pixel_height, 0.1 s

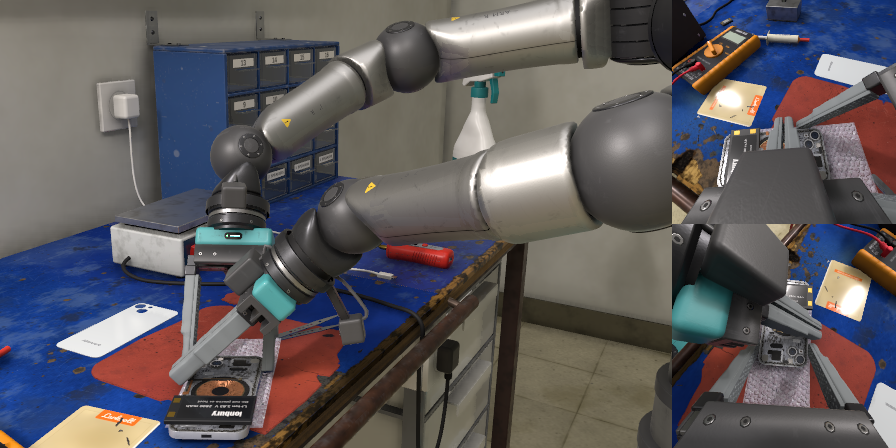R -107 348 668, -1 82 -57, -100 0 1, 70. L -145 341 637, -72 69 0, 0 0 100, 2. Camera 367, 0 29 96, 100 -1 0

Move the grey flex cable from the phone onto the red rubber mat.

R228360017500500500490 L184362030500500500498
